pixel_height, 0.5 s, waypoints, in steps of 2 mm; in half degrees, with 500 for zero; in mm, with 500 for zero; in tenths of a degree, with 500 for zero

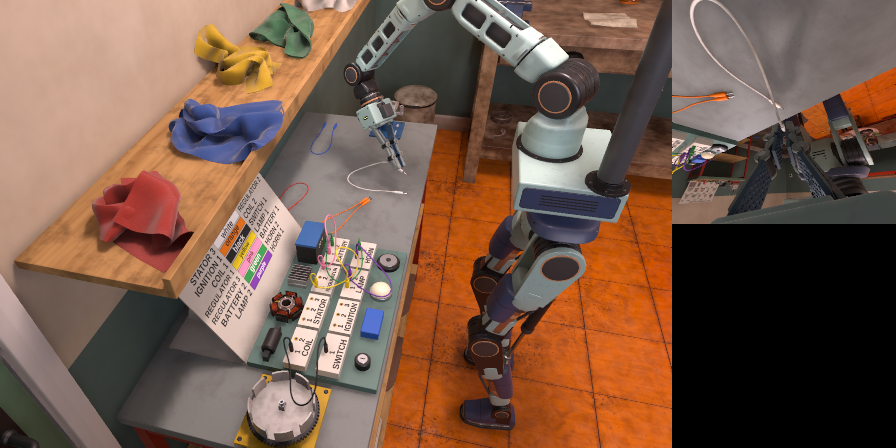R 152 831 1217, 38 76 -53, 69 15 71, 8. Base. Camera 1721, -2 66 75, 100 3 0

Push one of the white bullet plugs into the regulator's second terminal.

R398114535531504519493
